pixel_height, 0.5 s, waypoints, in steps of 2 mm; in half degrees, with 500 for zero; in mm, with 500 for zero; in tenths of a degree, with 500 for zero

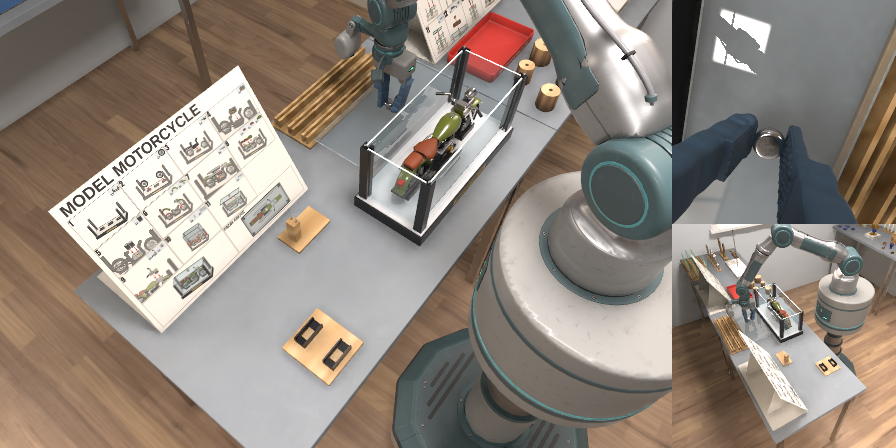R 98 901 940, 0 100 0, -78 0 63, 25. Base. Camera 1706, -2 83 55, 100 2 0

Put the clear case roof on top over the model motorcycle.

R392041489500500500489 B500500500
